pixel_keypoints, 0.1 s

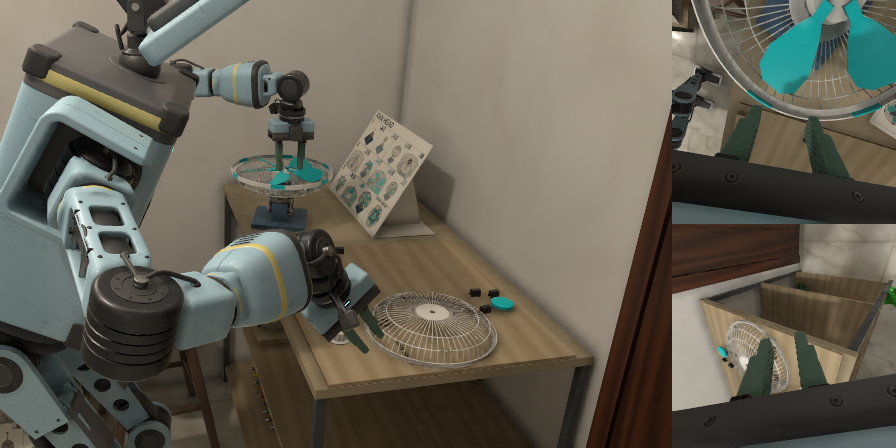R 52 182 1113, 47 66 58, -72 67 -19, 23. L -122 -154 1819, -7 92 38, 92 -8 38, 46. Base. Camera 754, 7 -93 -37

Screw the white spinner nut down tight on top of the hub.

R496600500 L460356469471424469445425471 B500500500
